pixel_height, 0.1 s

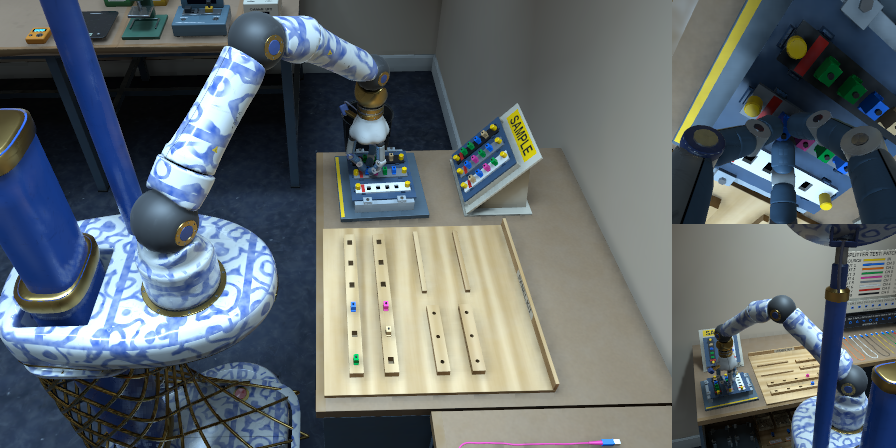R 70 889 1077, -1 100 -2, 99 1 16, 8, tips 0 -10 146, 10 6 147, -13 7 147. Base. Camera 962, -1 71 70, 100 1 0

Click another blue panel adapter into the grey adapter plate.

R366167067500500500492t500512494i482491489m521491488 B500500500
